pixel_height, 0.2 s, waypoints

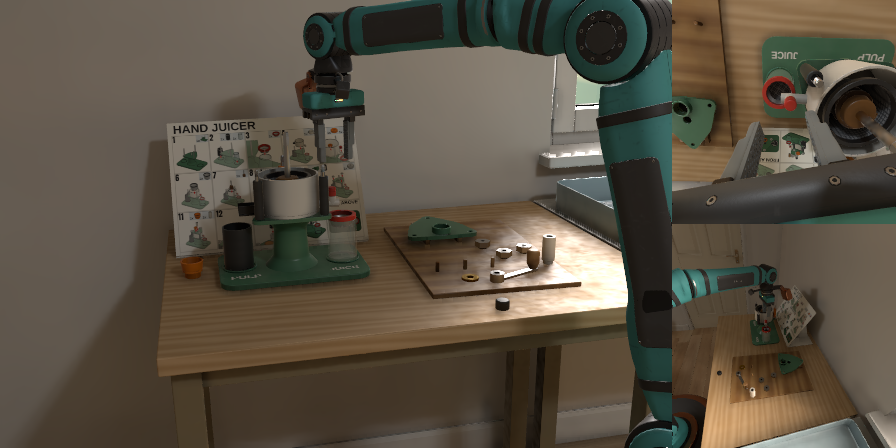R -10 276 1391, 0 100 0, -90 0 -43, 46. Camera 505, -1 29 96, 100 3 0

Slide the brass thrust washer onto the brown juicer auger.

R368169203500494500500
